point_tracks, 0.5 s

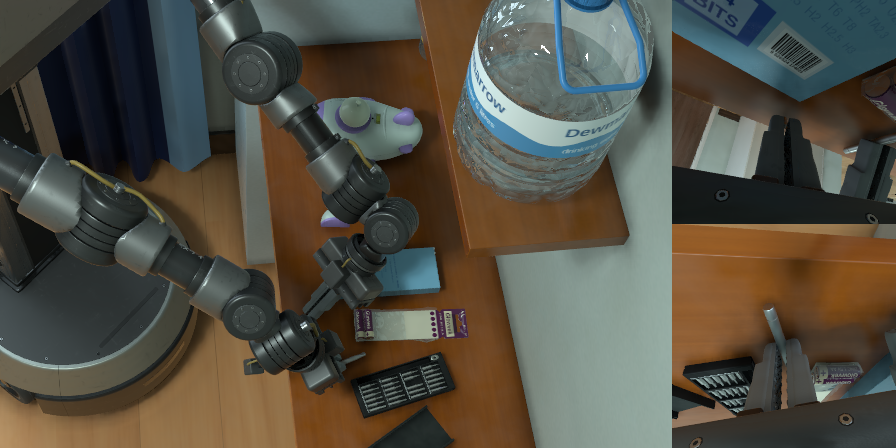R -1 222 1782, 37 26 89, -42 -81 41, 7. L -36 139 1818, -59 66 47, 56 75 -36, 3. Camera 1691, 7 -47 -88
0: (304.8, 350.7, 1.675)
1: (337.8, 369.8, 1.777)
2: (330.9, 355.3, 1.787)
10: (356.5, 261.4, 1.762)
11: (316.5, 314.4, 1.814)
12: (308.6, 303.4, 1.822)

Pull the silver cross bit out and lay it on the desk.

0: (305.3, 351.3, 1.676)
1: (340.4, 374.8, 1.774)
2: (328.9, 351.1, 1.792)
10: (356.8, 262.0, 1.763)
11: (319.8, 319.2, 1.813)
12: (306.2, 300.0, 1.827)
